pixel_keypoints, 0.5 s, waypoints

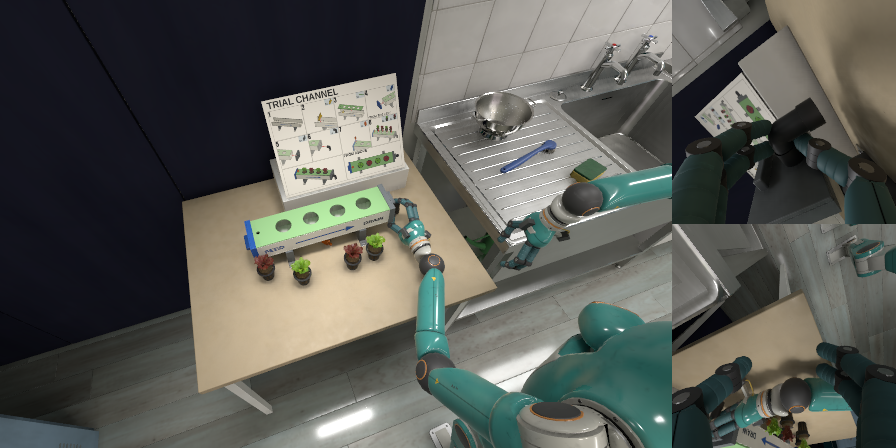R 460 73 908, -30 54 79, -8 81 -58, 64, tips 0 -41 146, 12 40 147, -12 40 147. L 194 -58 1095, -35 -77 54, -54 64 55, 19, tips 0 18 143, 12 -19 146, -12 -16 145. Base. Camera 933, -2 -59 -81

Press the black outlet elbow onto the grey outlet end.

R702505499663518502671562497t500500500i500500500m500501500 L570516495550475487556467494t500465478i500532485m500528486 B500500500
